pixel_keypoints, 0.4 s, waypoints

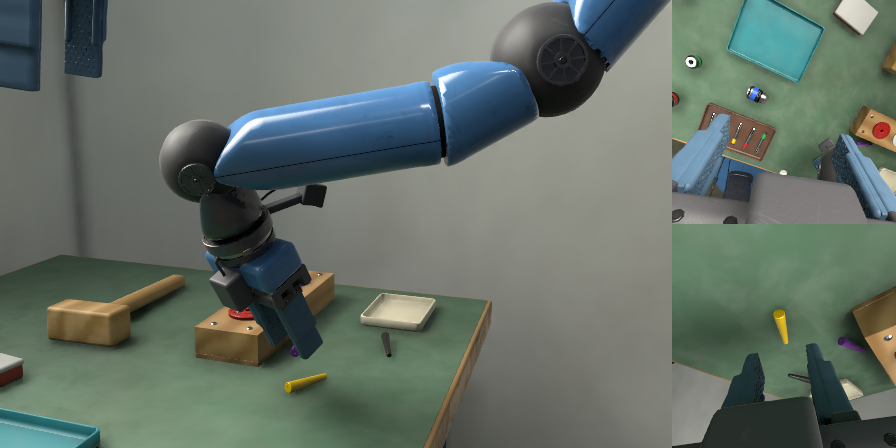R -46 120 762, 34 79 51, -69 -16 71, 40. L -209 -117 526, -14 95 29, 9 -28 95, 94. Camera 1196, 0 -98 -22

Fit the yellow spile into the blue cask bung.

R414602517471733522444714509 L222083500
